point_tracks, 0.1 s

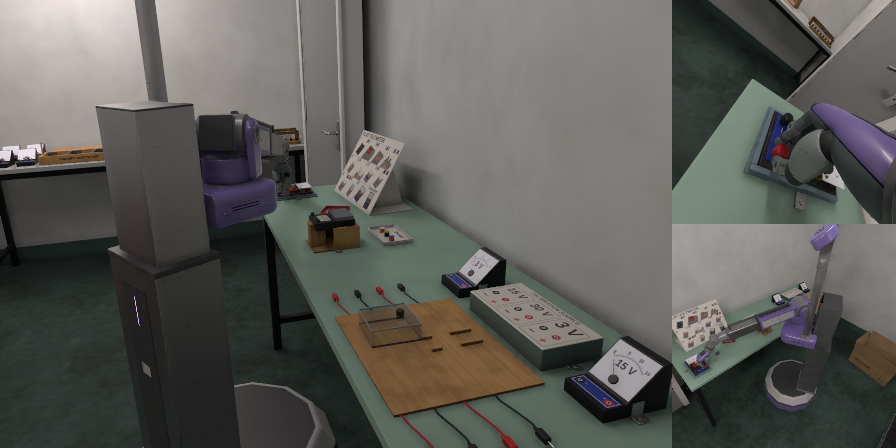R -246 -149 2322, 3 95 30, -8 -29 95, 13, tips 14 34 122, 24 62 123, 6 61 123, -8 29 71, -16 30 61. Base. Camera 606, -4 -95 -31
0: (276.3, 161.2, 2.286)
1: (278.1, 189.4, 2.306)
2: (278.2, 187.7, 2.337)
3: (0.014, 0.034, 0.122)
4: (0.024, 0.062, 0.123)
5: (0.006, 0.061, 0.123)
6: (-0.008, 0.029, 0.071)
7: (-0.016, 0.030, 0.061)
base: (0.000, 0.000, 0.000)

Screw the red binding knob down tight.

0: (275.8, 161.2, 2.286)
1: (276.9, 189.1, 2.313)
2: (278.9, 188.0, 2.331)
3: (0.016, 0.045, 0.118)
4: (0.023, 0.057, 0.122)
5: (0.006, 0.054, 0.120)
6: (-0.008, 0.028, 0.067)
7: (-0.016, 0.030, 0.059)
